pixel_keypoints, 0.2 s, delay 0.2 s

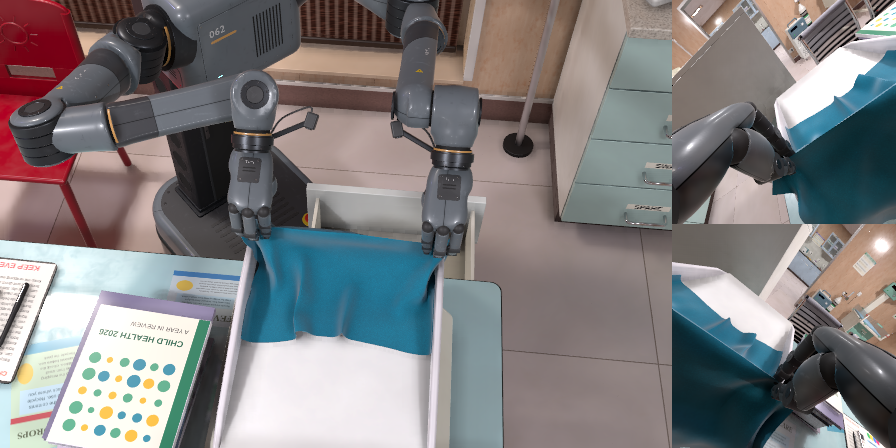R -119 10 1325, 0 68 73, -11 72 -68, 0, tips 17 33 123, 24 48 124, 6 48 124, -13 48 121. L 152 35 1307, -1 68 73, 11 -73 68, 0, tips 15 -34 125, 24 -48 124, 6 -48 125, -13 -48 121. Camera 2050, -1 -59 -81

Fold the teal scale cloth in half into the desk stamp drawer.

R420429500426502500424516500t503527488i499483492m500491495r500500500 L603452501597525501597538501t505465484i498518491m500510494r500500500
